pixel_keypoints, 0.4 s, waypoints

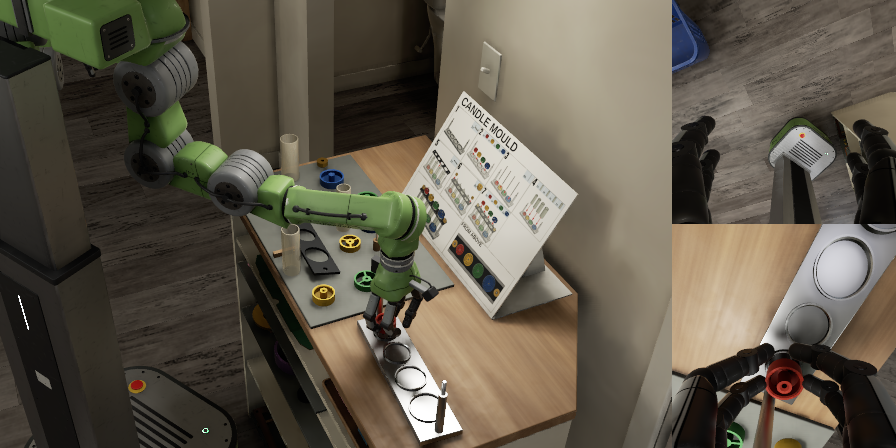R 108 187 1635, 0 79 61, -66 46 -60, 12, tips 18 -16 144, 18 12 143, -18 25 146, -18 -25 146. L -693 -395 2213, -1 79 61, 100 -1 2, 126, tips 18 74 147, 18 -74 147, -18 -74 147, -18 74 147. Base. Camera 1200, 0 -79 -61

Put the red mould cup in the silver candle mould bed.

R559584506t500500500i500500500m500486496r500514496 L220203500 B500500500
